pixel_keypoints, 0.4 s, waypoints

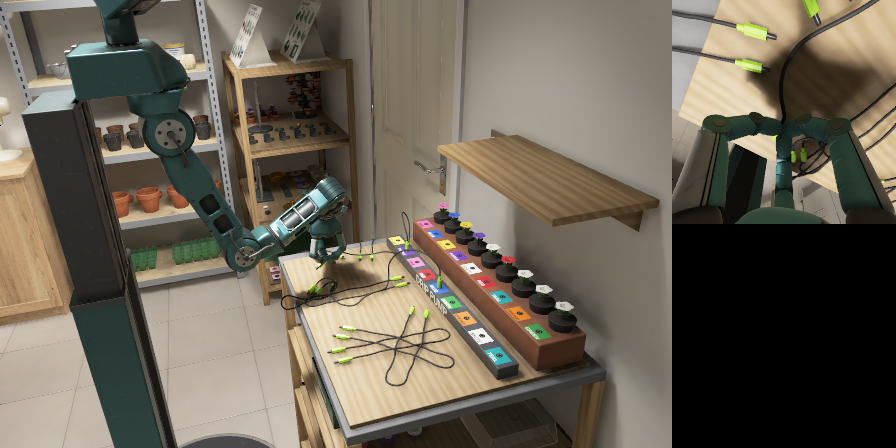R -25 103 1538, 7 90 43, 39 38 -84, 1, tips 0 -12 138, 4 2 139, -7 4 135. Base. Camera 808, -5 -90 -43

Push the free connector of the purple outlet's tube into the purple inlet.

R488514516489566517493573513t500516487i479488478m515491486 B500500500
